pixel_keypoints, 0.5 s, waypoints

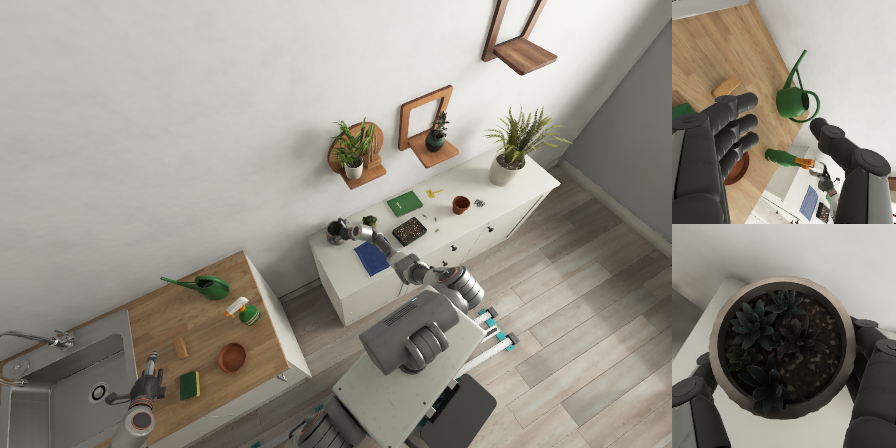R 7 46 1705, -52 2 86, 60 -71 38, 106, tips 0 -63 145, 23 58 147, 0 61 147, -23 57 146. L -597 460 1009, -32 -33 89, 22 -94 -27, 52, tips 0 36 145, 23 -34 146, 0 -34 146, -23 -34 146. Base. Camera 1543, -6 -52 -85

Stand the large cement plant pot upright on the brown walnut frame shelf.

R512511500494521501506501498t500525502i500484501m500482501r500485501 L309753499318693498317723501t500500500i500500500m500499500r500500500
